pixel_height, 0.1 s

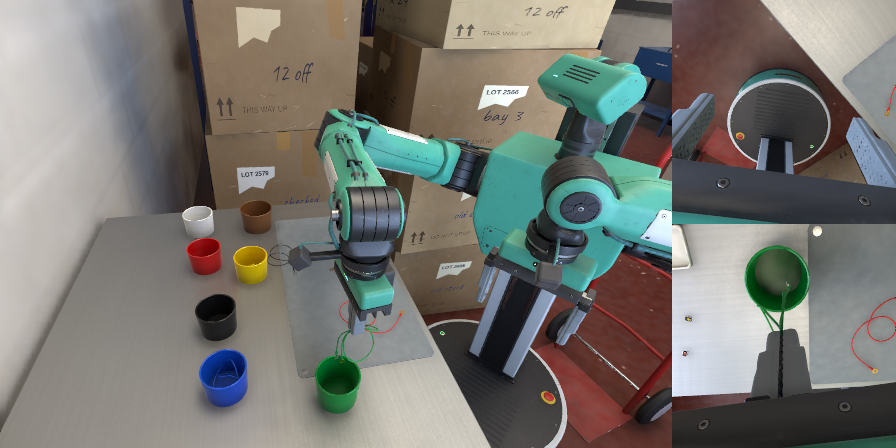R 53 467 408, -1 100 0, -32 0 95, 1. L 298 418 398, 0 100 0, -75 0 66, 110. Camera 641, 2 56 83, 100 -4 0

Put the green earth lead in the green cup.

R353335151500500500499 L520312222
